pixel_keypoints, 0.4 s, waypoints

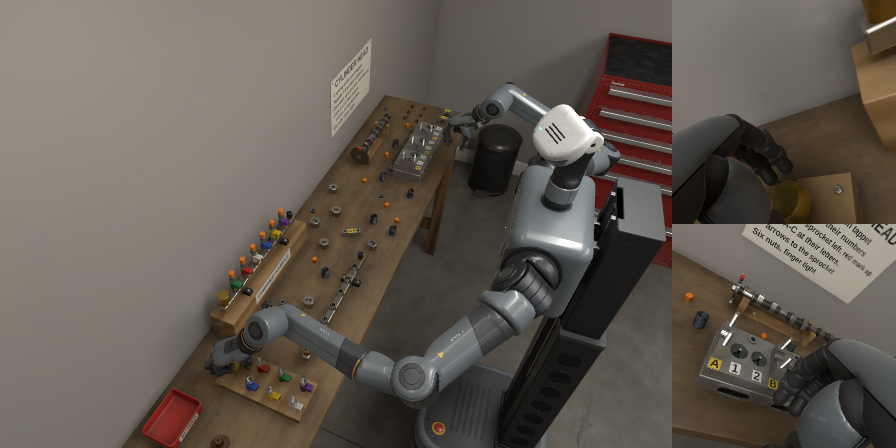R 415 -279 1745, -1 72 70, -71 -49 50, 36, tips 17 21 123, 26 73 125, 6 73 124, -13 40 66. L -263 361 1280, 0 71 71, 100 -6 5, 54, tips 17 -11 124, 27 -82 125, 6 -82 125, -13 -41 67. Base. Camera 1194, 0 -71 -71

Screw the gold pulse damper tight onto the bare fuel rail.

R624334500t500499500i500499500m500501500r500500500 L389672501410708501384711501t500495500i500505500m500505500r500500500
